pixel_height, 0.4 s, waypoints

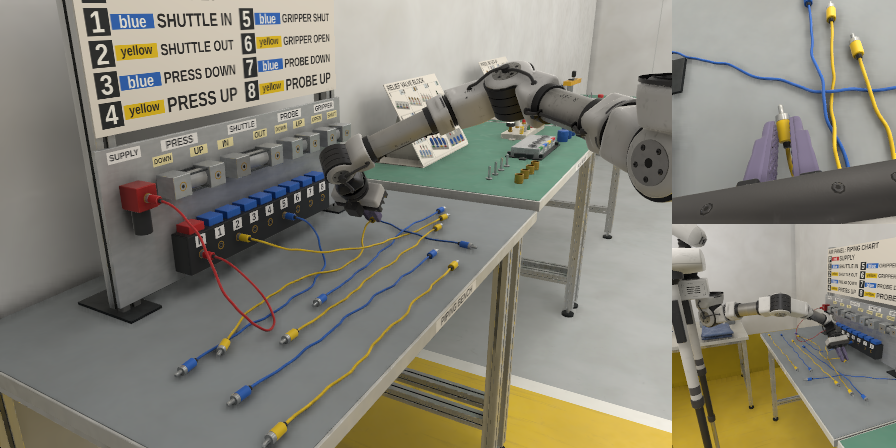R 75 432 1281, 36 71 61, 86 0 -51, 14. Base. Camera 488, -1 33 94, 100 3 0

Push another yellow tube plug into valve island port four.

R343215080500458499486
